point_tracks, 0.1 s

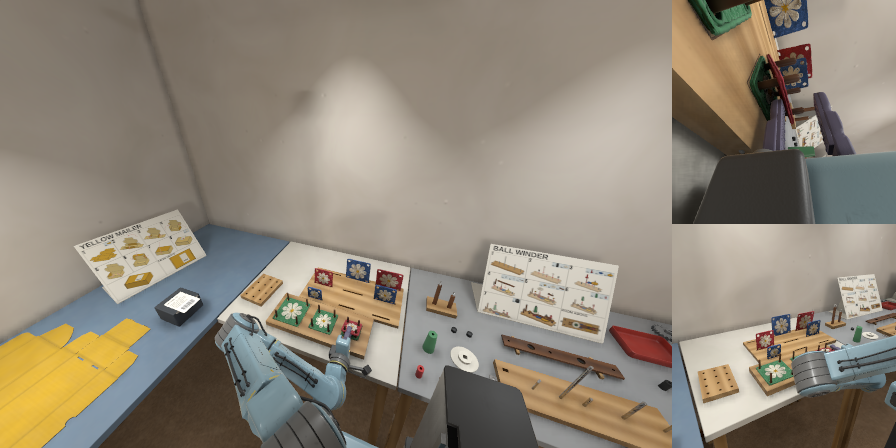R 47 412 825, 34 -46 82, 1 -87 -50, 30. Base. Camera 817, 0 -87 -50
0: (336.8, 367.1, 0.727)
1: (347.4, 339.1, 0.838)
2: (348.0, 330.7, 0.813)
base: (0.000, 0.000, 0.000)

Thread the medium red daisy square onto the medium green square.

0: (335.2, 371.2, 0.715)
1: (346.2, 342.2, 0.826)
2: (346.7, 333.7, 0.801)
